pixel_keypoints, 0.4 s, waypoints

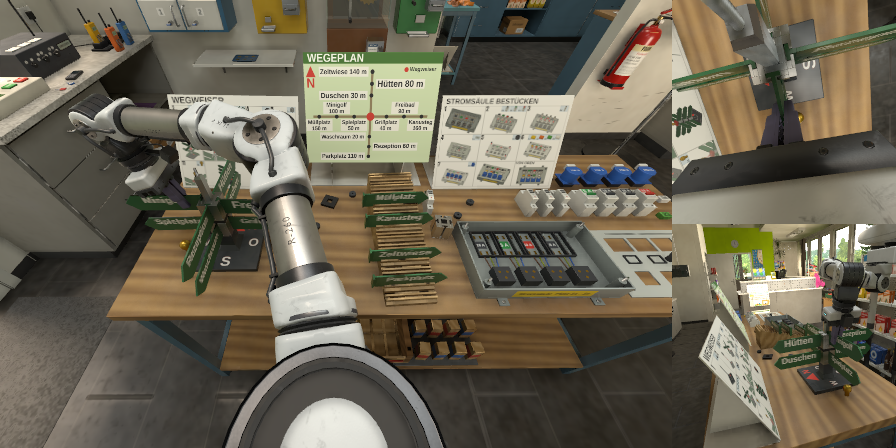R -368 -55 647, 28 62 73, 1 76 -65, 3. Base. Camera 1462, 0 -65 -76

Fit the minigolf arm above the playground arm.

R313415518354463521349478509 B500500500
